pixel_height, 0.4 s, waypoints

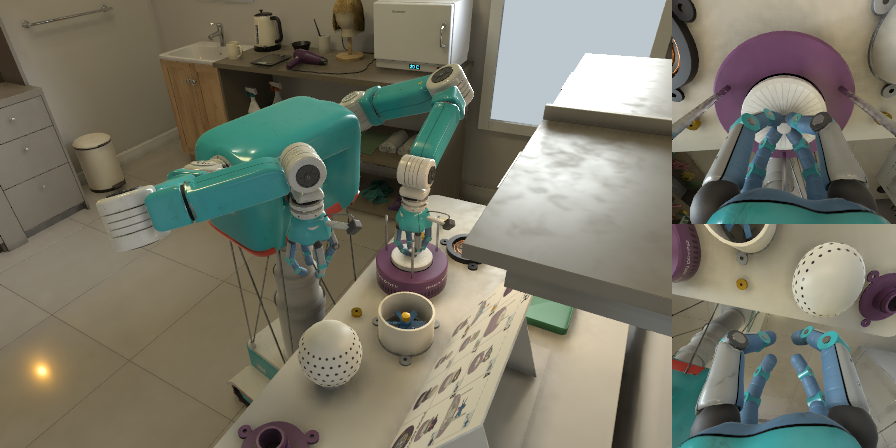R -79 567 720, 0 100 0, -90 0 -43, 28, tips 0 -21 123, 20 0 123, 0 21 123, -21 0 123. L 143 696 927, -2 100 0, 15 0 -99, 9, tips 0 11 123, 11 0 123, 0 -11 123, -12 0 123. Base. Camera 783, -3 55 84, 100 6 0

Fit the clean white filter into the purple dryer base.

R313265216500500500501t500500500i499500500m500500501r500500500 L411253076499500500491t500479486i471501478m500529478r528501479 B500500500
